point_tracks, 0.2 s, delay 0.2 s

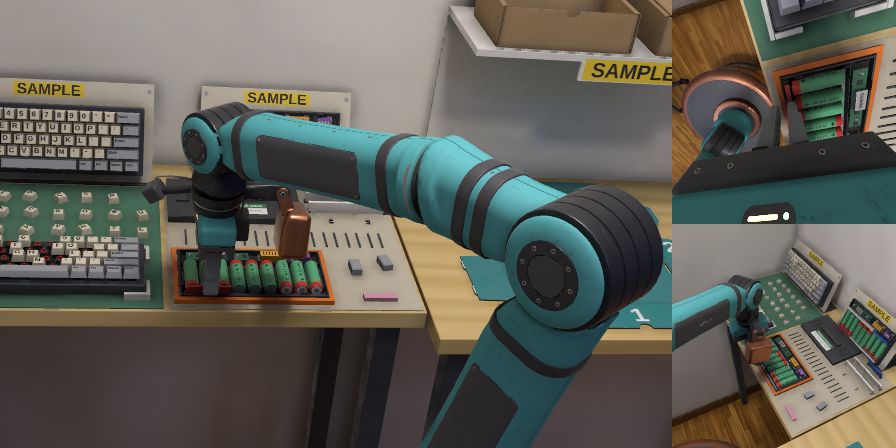R -174 80 1553, -12 85 51, -15 -53 83, 12. Camera 917, 12 -85 -51
0: (215.3, 206.8, 1.491)
1: (210.1, 287.5, 1.539)
2: (208.8, 274.4, 1.566)

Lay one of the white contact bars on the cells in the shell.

0: (247.9, 178.6, 1.535)
1: (241.8, 258.0, 1.583)
2: (240.0, 245.9, 1.609)
